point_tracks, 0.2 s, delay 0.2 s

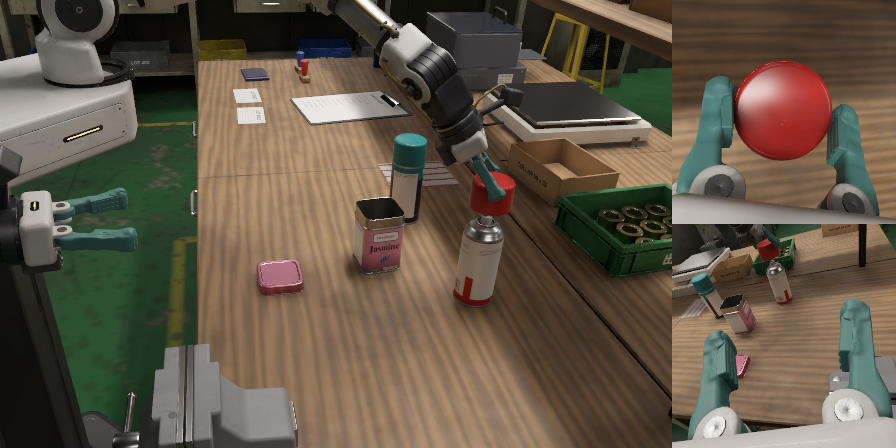R -226 -5 625, 92 -11 38, 39 50 -78, 72. L 238 -66 909, 56 75 36, -13 51 -85, 64. Camera 624, 3 -86 -52
0: (-11.7, 231.6, 0.579)
1: (114.5, 197.5, 0.660)
2: (123.8, 240.7, 0.589)
10: (452.9, 115.8, 0.865)
11: (494.2, 192.5, 0.873)
12: (488.9, 167.8, 0.945)

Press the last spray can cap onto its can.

0: (-11.6, 231.6, 0.579)
1: (114.6, 197.5, 0.660)
2: (123.9, 240.7, 0.589)
10: (450.0, 130.3, 0.876)
11: (490.3, 204.7, 0.887)
12: (485.8, 181.7, 0.952)
